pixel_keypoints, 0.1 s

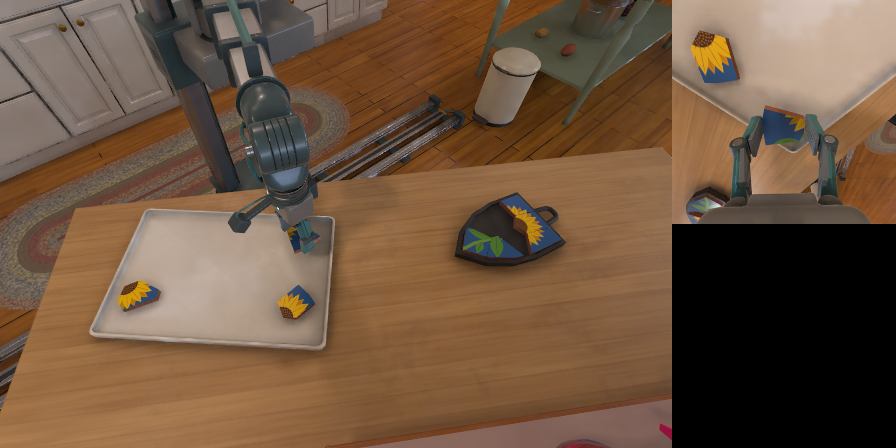R -74 20 665, 1 57 82, -64 -63 45, 54. Camera 627, -1 -57 -82

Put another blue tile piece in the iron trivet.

R476443482486525485473486487
